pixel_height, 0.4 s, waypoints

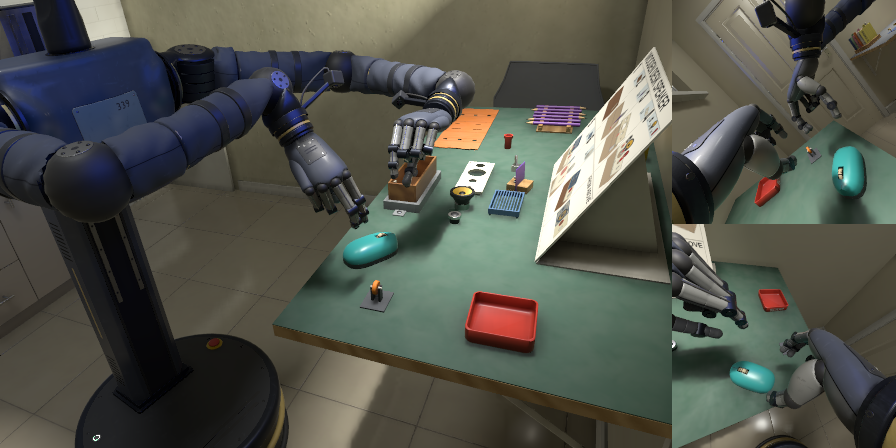R -18 375 729, 23 95 20, 44 8 -89, 66, tips 15 6 124, 24 87 125, 6 88 125, -10 40 67, -21 39 60. L 78 341 764, -31 78 -54, 47 62 63, 18, tips 15 -23 124, 15 -70 125, 6 -44 74, -10 -40 66, -21 -39 60. Camera 491, -5 49 87, 100 9 0

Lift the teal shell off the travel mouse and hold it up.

R361217080493495494501t500500500i500500500m500500500r500500500l500500500 L393196099516553494499t500500500i499500500m500500500r500500500l500500500
